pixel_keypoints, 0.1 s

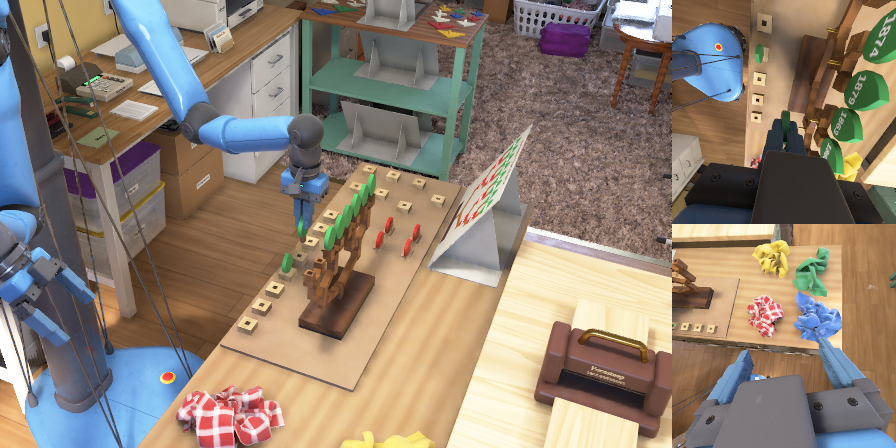R -450 158 1227, 60 70 39, -14 58 -80, 94. L -73 -6 1612, -5 83 56, 92 25 -30, 9. Base. Camera 1204, 3 -81 -59

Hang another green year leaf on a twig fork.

R184566500 L472428470476502471467499470 B500500500
